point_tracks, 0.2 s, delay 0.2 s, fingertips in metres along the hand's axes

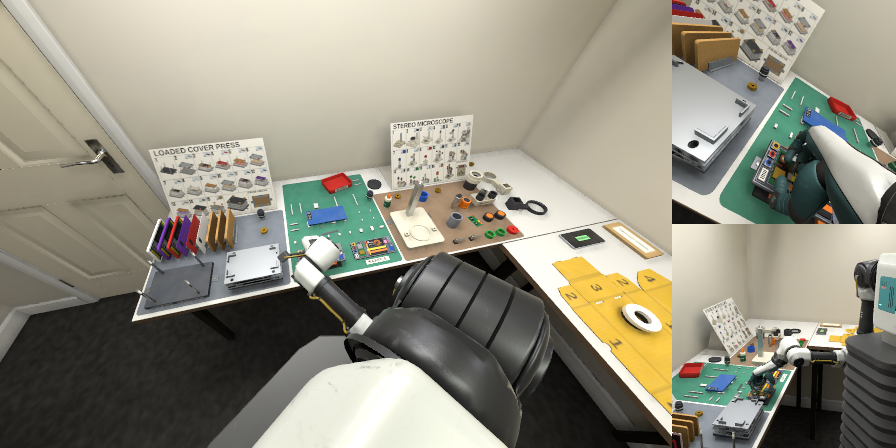R -100 123 791, -15 64 75, -22 -76 61, 11, tips 18 29 106, 17 66 108, 7 43 74, -10 40 66, -21 39 60. Base. Head -47 49. Camera 1505, 1 -65 -76
0: (308.9, 237.7, 0.701)
1: (307.4, 261.7, 0.781)
2: (306.1, 254.2, 0.800)
3 thumb: (0.018, 0.029, 0.106)
4 index: (0.017, 0.066, 0.108)
5 middle: (0.007, 0.043, 0.074)
6 ring: (-0.010, 0.040, 0.066)
7 little: (-0.021, 0.039, 0.060)
base: (0.000, 0.000, 0.000)
head: (-0.812, 0.850)

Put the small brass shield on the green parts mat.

0: (308.8, 239.4, 0.705)
1: (307.4, 263.1, 0.786)
2: (306.1, 255.6, 0.805)
5 middle: (0.007, 0.043, 0.073)
